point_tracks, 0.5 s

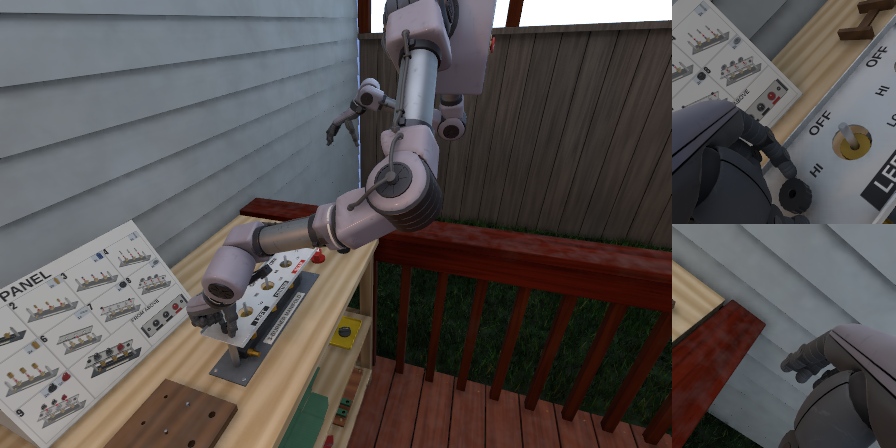R 28 -323 1386, 5 87 49, -93 -14 34, 96, tips 15 -12 123, 26 105 124, 5 106 125, -16 106 122, -40 102 103. L -242 223 757, 6 87 48, 78 26 -57, 18, tips 15 -23 124, 22 -69 125, 5 -44 73, -11 -40 65, -27 -38 59. Base. Camera 686, -4 -87 -49
0: (340.8, 110.8, 1.327)
1: (355.8, 142.8, 1.366)
2: (328.5, 141.0, 1.405)
3: (0.015, -0.012, 0.123)
4: (0.026, 0.105, 0.124)
5: (0.005, 0.106, 0.125)
6: (-0.016, 0.106, 0.122)
7: (-0.040, 0.102, 0.103)
10: (210.6, 282.0, 0.699)
11: (228.9, 329.6, 0.746)
12: (218.5, 322.1, 0.768)
13: (0.015, -0.023, 0.124)
14: (0.022, -0.069, 0.125)
15: (0.005, -0.044, 0.073)
16: (-0.011, -0.040, 0.065)
17: (-0.027, -0.038, 0.059)
base: (0.000, 0.000, 0.000)

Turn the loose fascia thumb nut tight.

0: (340.8, 110.8, 1.327)
1: (355.8, 142.7, 1.366)
2: (328.4, 141.0, 1.405)
10: (212.1, 281.9, 0.698)
11: (233.7, 324.1, 0.758)
12: (215.8, 326.9, 0.754)
15: (0.005, -0.044, 0.074)
16: (-0.012, -0.041, 0.065)
